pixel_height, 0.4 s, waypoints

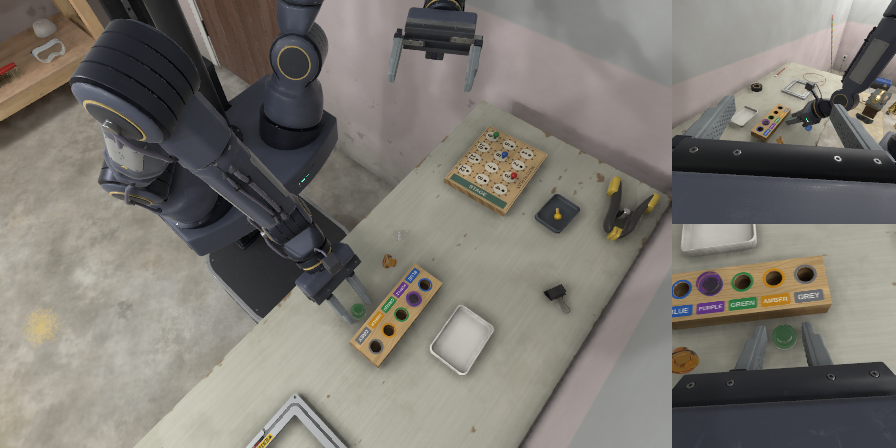R -3 702 208, 51 70 -49, -69 0 -73, 40. L 125 418 497, -25 16 -96, -97 0 25, 110. Camera 722, -5 87 49, 100 6 0

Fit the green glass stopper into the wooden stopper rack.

R357309015500500500460 L429076304500500500500
